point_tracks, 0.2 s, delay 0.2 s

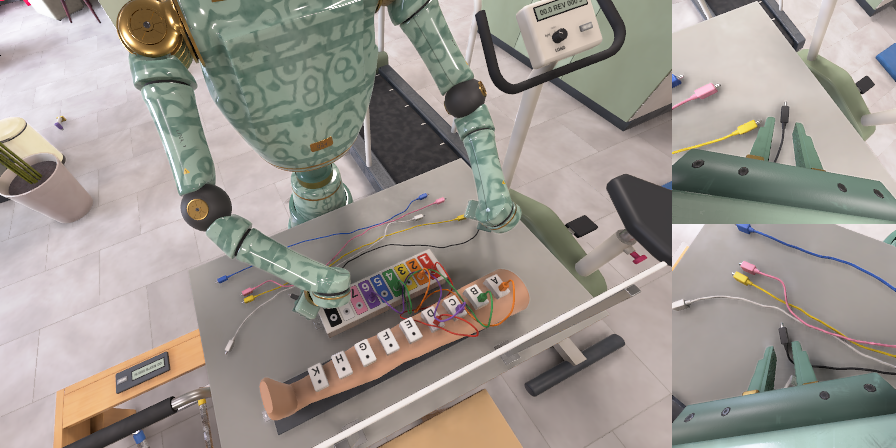R -88 191 819, -38 31 87, 41 -79 46, 23. L 424 -26 909, 29 -1 96, 92 28 -27, 26. Base. Camera 825, -9 -54 -84
0: (316.3, 290.9, 0.714)
1: (297.5, 304.1, 0.809)
2: (305.1, 289.2, 0.829)
10: (489.6, 213.0, 0.795)
11: (490.4, 216.2, 0.903)
12: (473.6, 211.9, 0.916)
base: (0.000, 0.000, 0.000)

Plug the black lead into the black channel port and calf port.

0: (309.9, 290.9, 0.740)
1: (292.4, 303.3, 0.835)
2: (300.1, 288.9, 0.854)
10: (487.6, 212.2, 0.823)
11: (488.7, 215.4, 0.932)
12: (472.4, 211.2, 0.944)
